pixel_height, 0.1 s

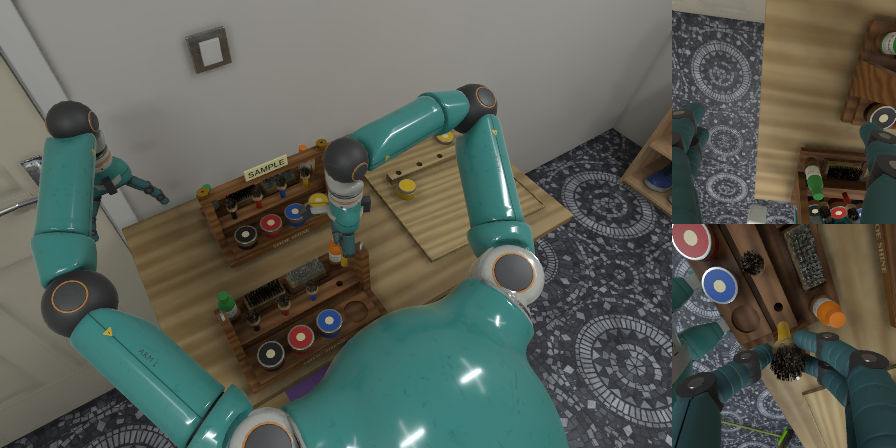R 11 731 518, 0 100 2, -18 -2 98, 16, tips 0 -17 145, 12 16 147, -12 18 147. L -428 699 571, 1 100 0, 82 0 58, 126, tips 0 75 145, 12 -74 147, -12 -74 147. Base. Camera 924, -1 79 61, 100 1 0

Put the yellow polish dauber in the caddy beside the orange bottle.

R344257155499500500485t500510496i500492497m500491497 L127214225
